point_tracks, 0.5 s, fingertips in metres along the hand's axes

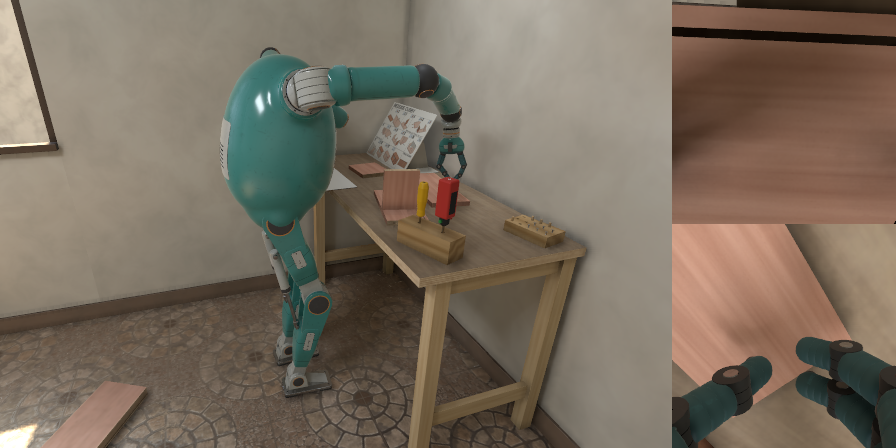R 434 -179 1547, 11 93 35, 92 3 -39, 13, tips 0 -16 145, 12 15 146, -12 14 146. L -114 -305 2034, -1 91 41, 95 -12 30, 126, tips 0 89 137, 12 -86 139, -12 -86 139. Base. Camera 1325, 1 -91 -41
0: (450.5, 143.2, 1.505)
1: (446.3, 175.2, 1.553)
2: (455.6, 175.1, 1.540)
3 thumb: (0.000, -0.016, 0.145)
4 index: (0.012, 0.015, 0.146)
5 middle: (-0.012, 0.014, 0.146)
10: (311.7, 136.8, 1.984)
11: (326.1, 160.0, 2.056)
12: (297.5, 162.2, 2.012)
13 thumb: (0.000, 0.089, 0.137)
14 index: (0.012, -0.086, 0.139)
15 middle: (-0.012, -0.086, 0.139)
base: (0.000, 0.000, 0.000)

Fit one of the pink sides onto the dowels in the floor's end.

0: (450.4, 143.2, 1.505)
1: (446.2, 175.2, 1.553)
2: (455.6, 175.1, 1.540)
10: (310.9, 137.5, 1.984)
11: (325.1, 160.8, 2.055)
12: (296.5, 162.8, 2.011)
13 thumb: (0.000, 0.087, 0.138)
14 index: (0.012, -0.086, 0.140)
15 middle: (-0.012, -0.086, 0.140)
